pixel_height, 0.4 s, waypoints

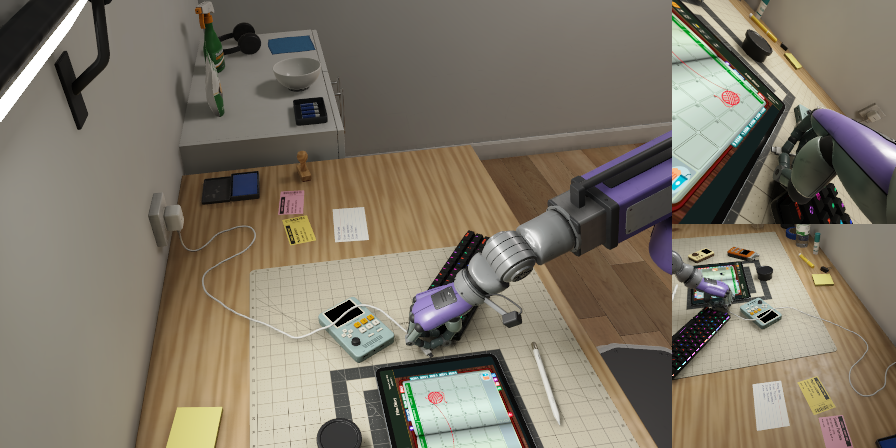R 123 815 701, -8 99 7, -99 -7 -15, 0, tips 17 41 105, 20 53 103, 7 36 87, -9 32 78, -18 32 70. Camera 821, -3 60 80, 100 5 0

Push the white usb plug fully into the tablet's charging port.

R428347006501504501500t500500498i501498498m500500499r500499498l500500500
